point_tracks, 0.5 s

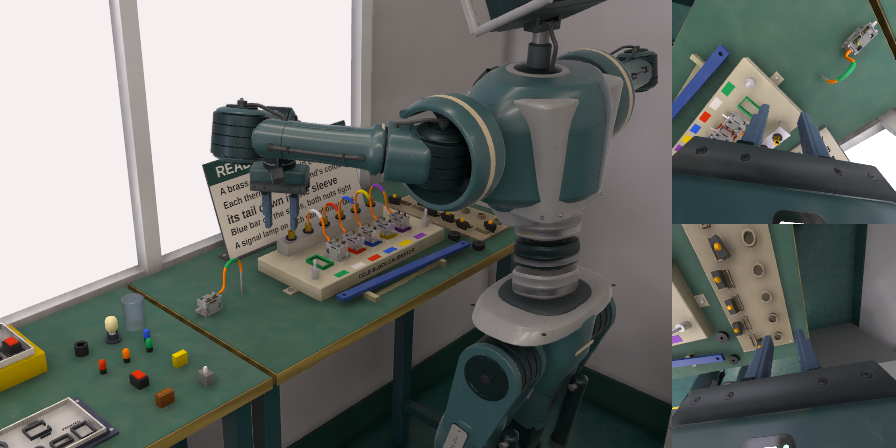R 372 -138 2023, 0 91 42, 70 -30 64, 31. L -110 -3 1695, 0 91 42, -98 -8 18, 41. Base. Camera 849, 0 -91 -42
0: (493.6, 117.5, 1.973)
1: (483.5, 168.2, 2.007)
2: (495.8, 162.7, 2.040)
10: (278.6, 165.4, 1.645)
11: (265.7, 220.0, 1.701)
12: (295.0, 222.6, 1.689)
base: (0.000, 0.000, 0.000)

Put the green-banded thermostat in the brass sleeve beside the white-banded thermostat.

0: (493.7, 117.5, 1.973)
1: (483.6, 168.2, 2.007)
2: (495.8, 162.7, 2.040)
10: (255.4, 170.4, 1.617)
11: (244.3, 231.1, 1.650)
12: (270.6, 223.5, 1.683)
